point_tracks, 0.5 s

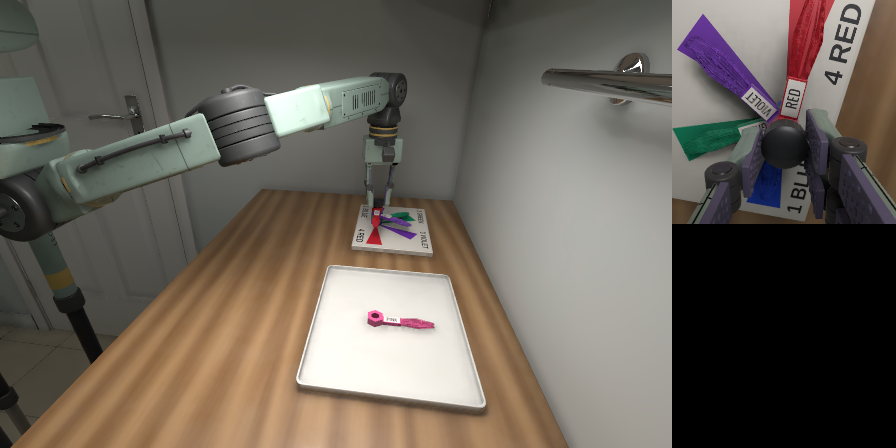R 104 -65 809, -1 89 45, -100 2 -5, 28. Base. Camera 388, 1 -89 -45
0: (381.0, 147.9, 0.756)
1: (387.2, 196.5, 0.811)
2: (367.6, 196.7, 0.808)
base: (0.000, 0.000, 0.000)

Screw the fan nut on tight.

0: (381.1, 147.9, 0.756)
1: (389.4, 196.5, 0.811)
2: (365.4, 196.6, 0.808)
